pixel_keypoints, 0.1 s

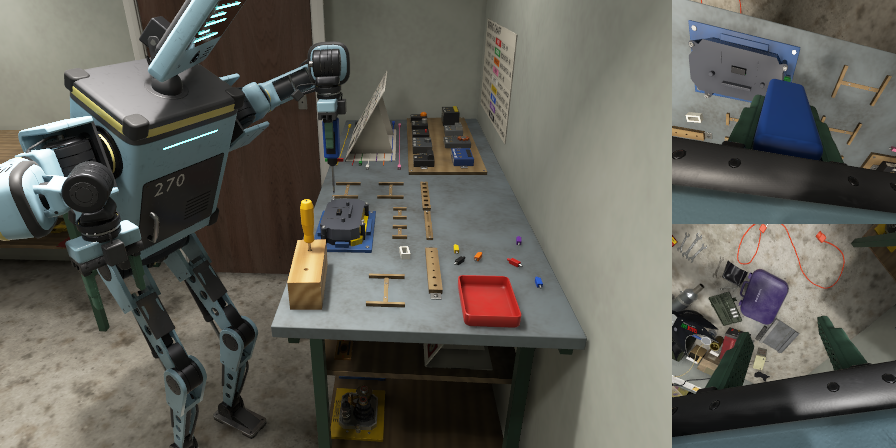R -398 125 925, 5 89 44, 69 -35 63, 70. L -13 -229 1396, 5 90 44, 13 -44 89, 42. Base. Camera 650, -4 -89 -44

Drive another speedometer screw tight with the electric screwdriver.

R267513500 L491313503495374499493382506 B500500500
